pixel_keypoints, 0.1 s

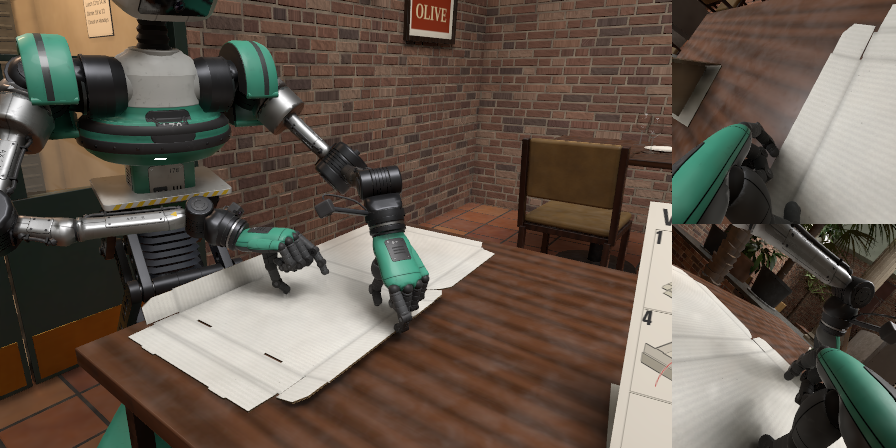R -61 101 889, 51 84 16, 84 -45 -31, 47, tips 16 5 123, 15 91 125, 6 44 74, -10 40 66, -21 39 59. L 83 153 789, -6 89 46, -36 -45 82, 36, tips 15 -13 110, 14 -85 112, 6 -44 74, -10 -40 66, -22 -39 59. Base. Camera 1182, 0 -95 -30

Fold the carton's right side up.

R435517504453610505488582498t500484498m500500500r500500500l500500501 L558538488541615490552640508t500500500i503516495m500500500r500500500l500500500 B500500500
